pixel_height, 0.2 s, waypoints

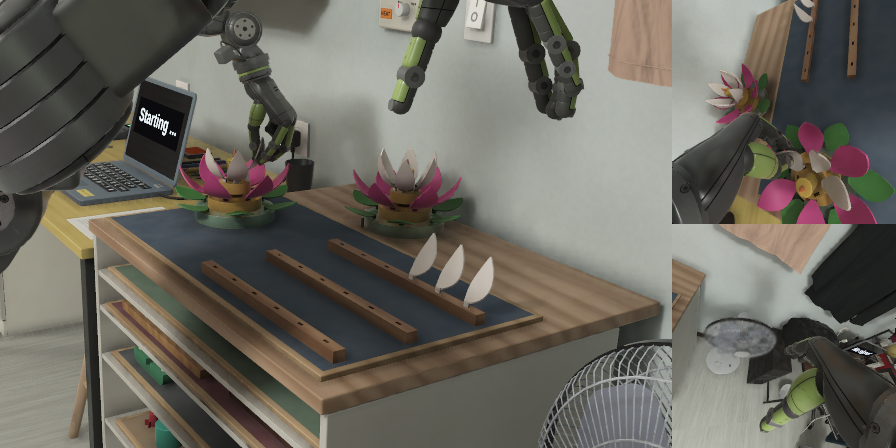R 111 106 680, 0 100 -1, 99 0 17, 96, tips 15 -12 123, 21 106 124, 4 106 125, -13 107 122, -28 104 102. L -123 363 1575, -27 96 8, -92 -29 26, 0, tips 15 -41 124, 24 -52 126, 6 -53 124, -10 -43 56, -22 -41 51. Base. Camera 493, 1 29 96, 100 -4 0

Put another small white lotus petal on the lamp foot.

R476098387500500500500 L260157126500500500501t501490497i499506498m500506497r500500500l501501501 B500500500
